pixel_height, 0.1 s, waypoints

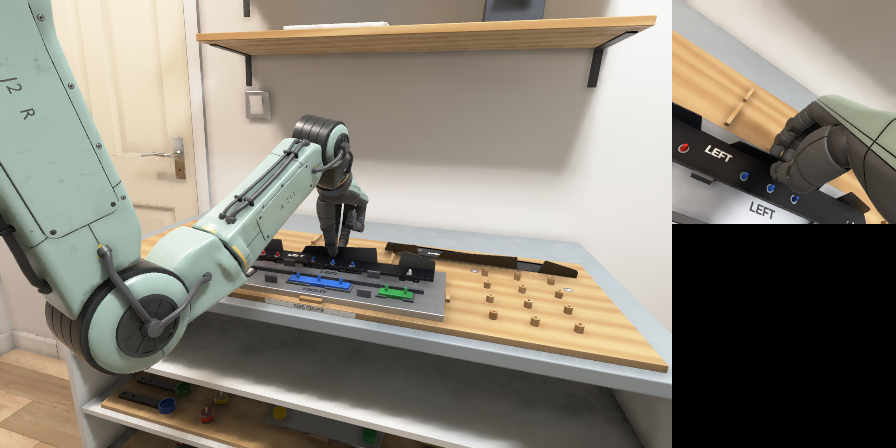R 7 250 728, 1 99 11, 37 -11 92, 5, tips 21 44 148, 33 67 150, 12 69 149, -14 52 68. Base. Camera 312, 1 27 96, 100 -3 0

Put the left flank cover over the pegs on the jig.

R336244063500500500516t499493500i499509500m498507500r500497509 B500500500
